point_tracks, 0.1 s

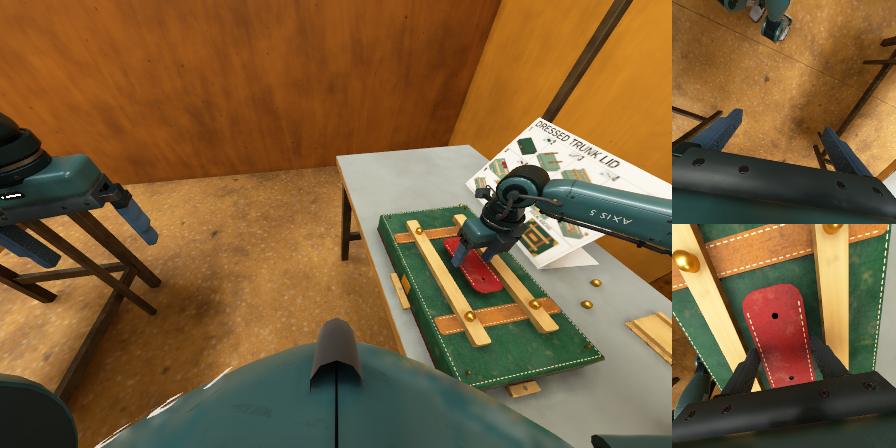R 325 83 535, 1 71 70, 98 -13 12, 69. L -330 31 314, 0 70 71, -94 24 -24, 110. Base. Head 0 45. Camera 547, 0 -71 -71
0: (495.8, 221.9, 0.451)
1: (453.8, 260.6, 0.530)
2: (487.8, 255.2, 0.540)
10: (11.6, 170.6, 0.229)
11: (41.4, 257.6, 0.299)
12: (152.0, 233.4, 0.330)
base: (0.000, 0.000, 0.000)
head: (0.002, 0.787)

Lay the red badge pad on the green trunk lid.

0: (495.1, 223.6, 0.454)
1: (455.2, 261.3, 0.535)
2: (485.2, 256.4, 0.544)
10: (11.9, 170.6, 0.229)
11: (41.7, 257.6, 0.299)
12: (152.3, 233.4, 0.330)
head: (-0.001, 0.787)
